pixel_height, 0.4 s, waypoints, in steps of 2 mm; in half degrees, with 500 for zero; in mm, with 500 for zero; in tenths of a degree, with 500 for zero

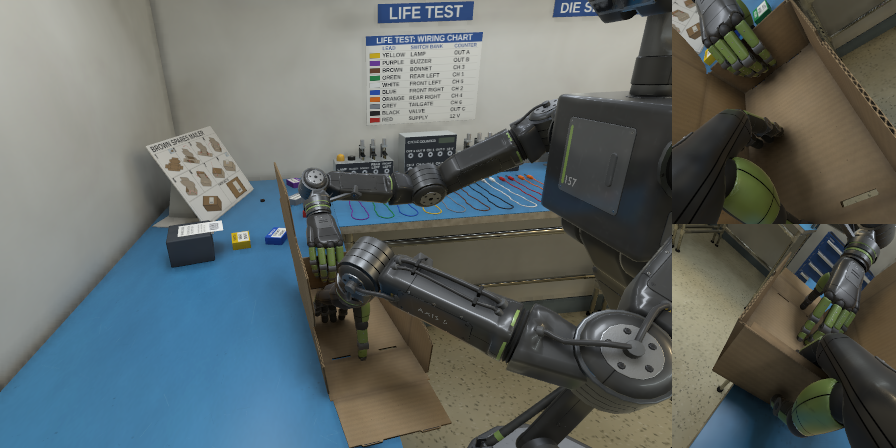R -21 437 778, 4 99 -16, 21 -17 -96, 5, tips 16 43 122, 21 62 125, 3 63 125, -13 64 122, -27 66 109. L 7 450 578, -2 100 1, 34 1 -94, 96, tips 16 8 123, 21 -106 124, 4 -106 125, -13 -106 122, -28 -104 102. Base. Camera 1365, -2 38 93, 100 4 0

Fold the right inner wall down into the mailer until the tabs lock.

R333272464499501500525t499483502i500510500m500510500r500508500l500508500 L351340451497500497499t501501500i500500499m501508503r500500500 B500500500
